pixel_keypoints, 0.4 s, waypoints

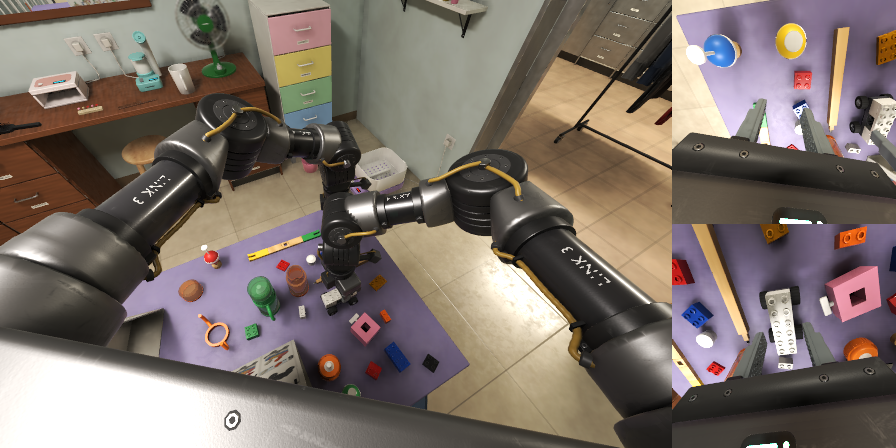R 10 175 701, 0 60 80, 51 69 -52, 49. L 1 -7 798, 0 60 80, 13 79 -60, 46. Base. Camera 751, 0 -60 -80

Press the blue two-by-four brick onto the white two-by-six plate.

R511578457499596458519622467 L500456500 B500500500
